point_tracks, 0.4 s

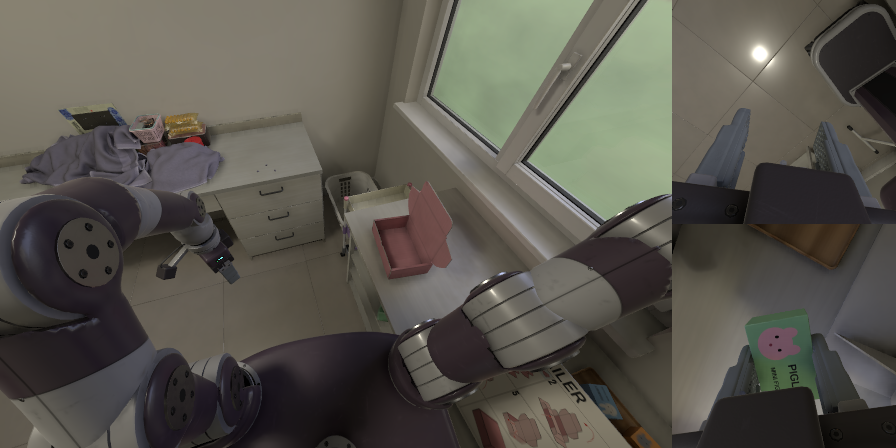R 575 247 597, 19 72 67, -59 63 -51, 48. L -281 115 604, -1 62 78, 74 53 -41, 60. Base. Camera 839, 0 -62 -78
0: (589.3, 296.8, 0.516)
1: (565.4, 310.3, 0.614)
2: (562.8, 333.0, 0.579)
10: (204.4, 241.8, 0.509)
11: (233.4, 278.0, 0.587)
12: (216.0, 259.0, 0.620)
base: (0.000, 0.000, 0.000)

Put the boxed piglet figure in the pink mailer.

0: (539.1, 261.4, 0.542)
1: (516.5, 275.8, 0.649)
2: (517.8, 297.5, 0.611)
10: (204.1, 241.8, 0.510)
11: (233.2, 277.9, 0.587)
12: (215.8, 259.0, 0.620)
